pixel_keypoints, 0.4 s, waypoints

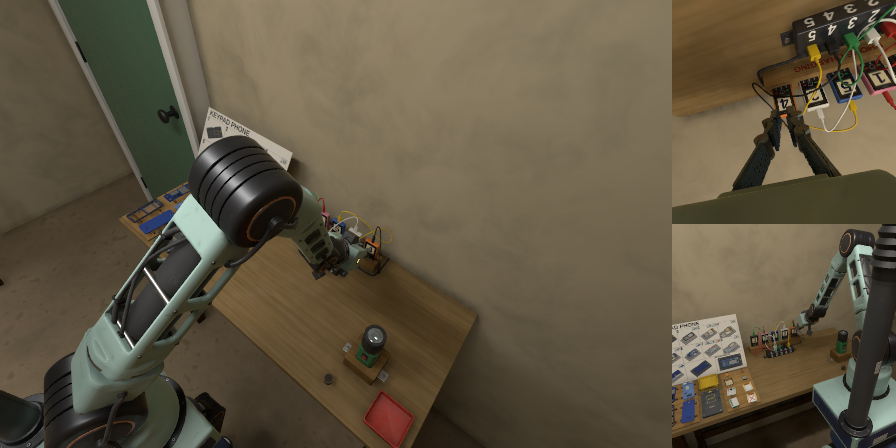R 76 76 929, 40 5 91, -78 -49 37, 13. Base. Camera 867, 7 -68 -73

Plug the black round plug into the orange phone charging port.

R491553401515568407496549422 B500500500
